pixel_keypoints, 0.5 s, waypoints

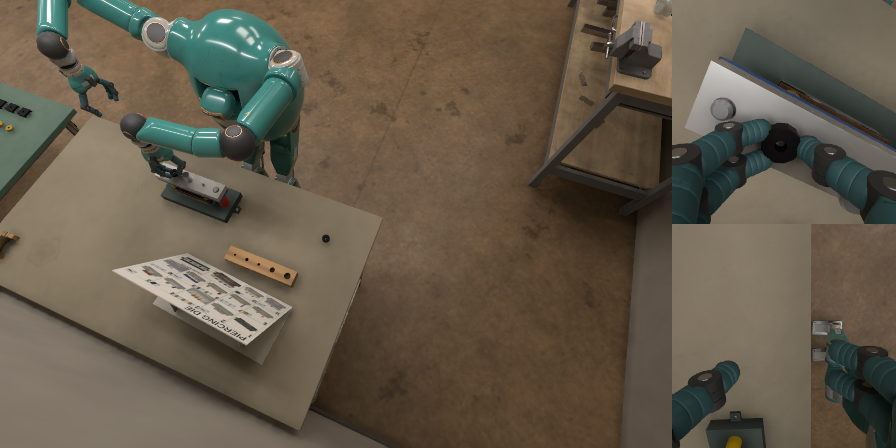R -802 -414 1201, 2 40 92, 37 -85 36, 62, tips 0 -40 145, 12 39 147, -12 39 147. L -548 -176 1169, 2 40 92, 100 -6 0, 15, tips 0 17 145, 12 -17 146, -12 -15 146. Base. Camera 1983, -2 -40 -92

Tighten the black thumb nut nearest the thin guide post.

R246280500262336499278306501t500500500i500500500m500500500 L319388499343419500330421499t500503500i500498500m500498500 B500500501
